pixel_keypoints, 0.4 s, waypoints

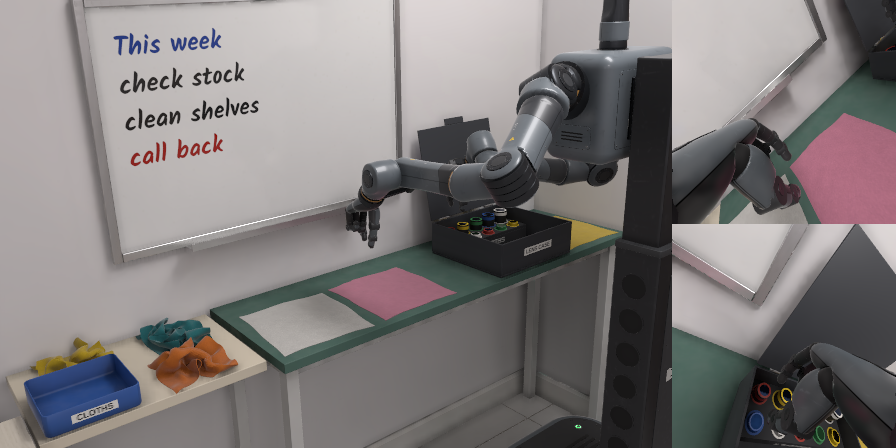R 362 -60 1995, 4 94 33, -29 -31 91, 22, tips 17 20 123, 26 73 125, 6 44 75, -13 40 67. L 77 38 1729, 3 94 33, 45 28 -85, 20, tips 17 -21 124, 26 -71 125, 6 -44 75, -13 -40 67. Base. Camera 740, -5 -95 -30

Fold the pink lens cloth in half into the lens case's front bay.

R620411497622473495615466499t500500500i500500500m500500499r500500500 L528453506533522506526515506t500500500i500501500m500500500r500500499 B500500517
